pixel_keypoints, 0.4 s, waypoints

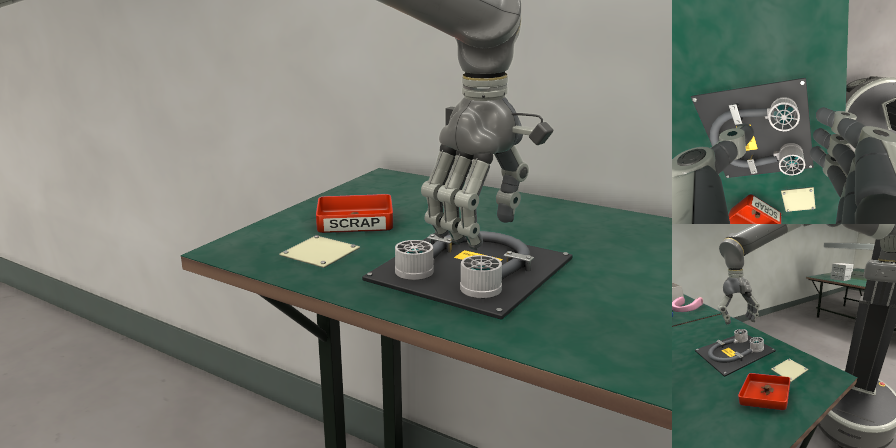R 208 -9 1082, 5 93 36, -76 26 -59, 81, tips 0 -53 176, 30 50 178, 0 51 178, -30 50 178. Camera 508, -5 -93 -36

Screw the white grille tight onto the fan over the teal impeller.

done
